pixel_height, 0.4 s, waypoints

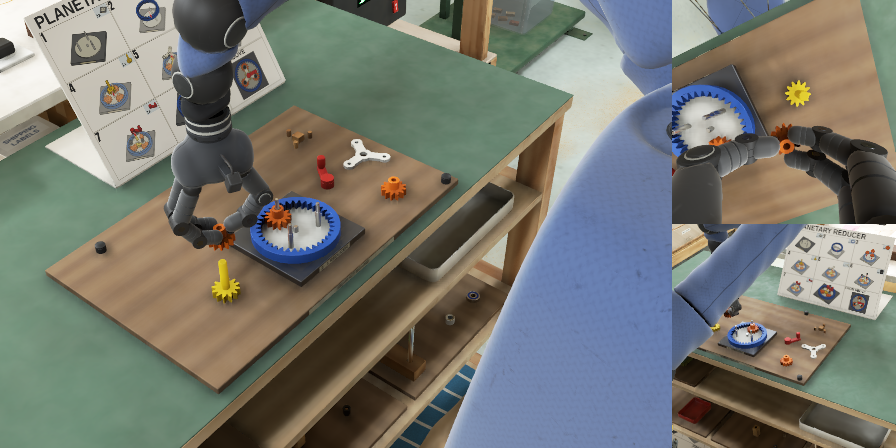R -178 853 981, -1 100 0, -91 -1 -41, 6, tips 0 -16 158, 15 13 160, -15 11 160. Camera 927, -1 65 76, 100 2 0

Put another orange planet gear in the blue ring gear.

R268210104500502499496t500502499i500499500m500499499
